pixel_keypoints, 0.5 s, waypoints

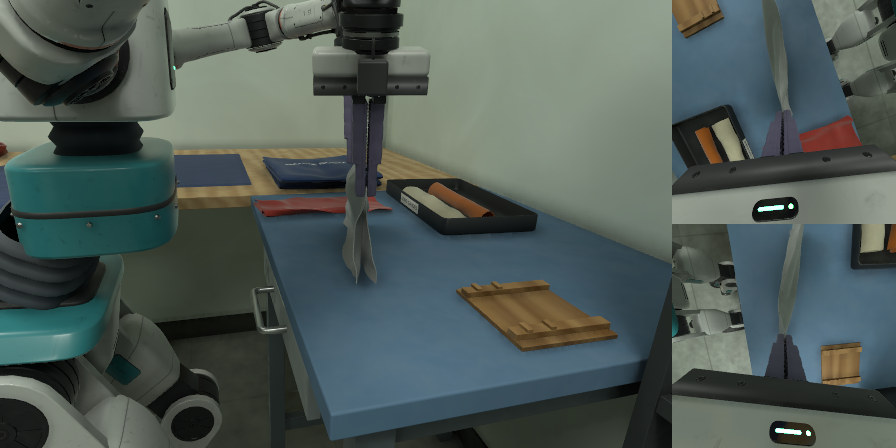R 38 -51 572, 0 89 46, 100 -1 2, 2. L 33 -122 797, 1 99 15, -100 1 -1, 2. Base. Camera 1087, 3 -95 -31

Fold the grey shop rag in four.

R507264493506412487520411480 L531273482527378487537377482 B500500500
